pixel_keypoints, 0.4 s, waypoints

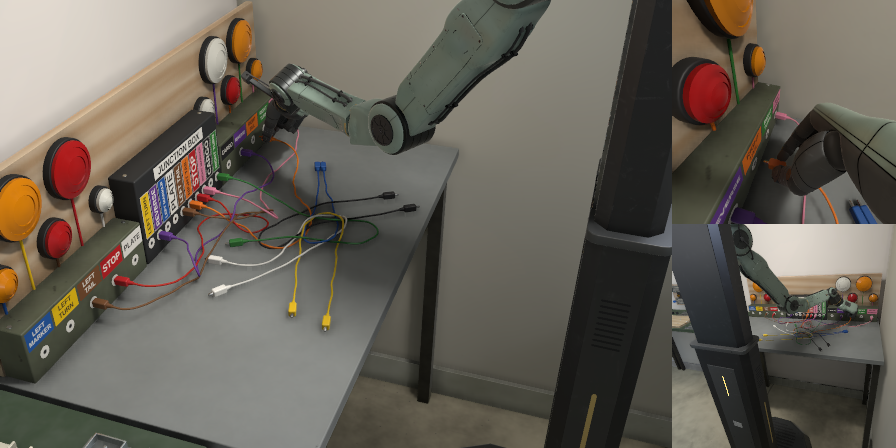R -160 -219 1877, -42 65 63, 41 -49 77, 0, tips 20 43 148, 21 70 150, 8 54 76, -14 51 67. Base. Camera 880, -1 -84 -54

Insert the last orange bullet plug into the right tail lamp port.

R451314503430371502434367502t503517495i503483494m500500500r500499501 B500500500
